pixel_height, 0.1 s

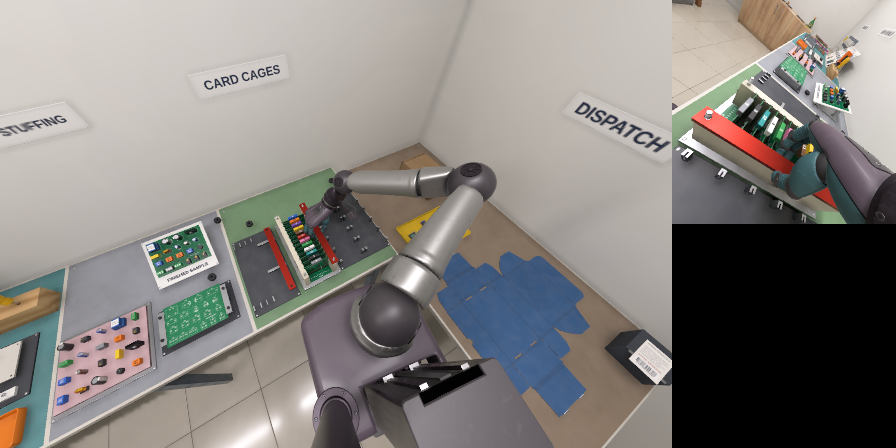R -68 734 445, -2 100 2, -88 -1 -47, 20, tips 15 30 124, 24 64 126, 7 65 125, -10 42 56, -22 42 51. Base. Camera 824, 0 84 55, 100 0 0

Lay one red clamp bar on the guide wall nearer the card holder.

R317232089500500500485t502518495i499490497m499490496r500500500l501500501 B500500500
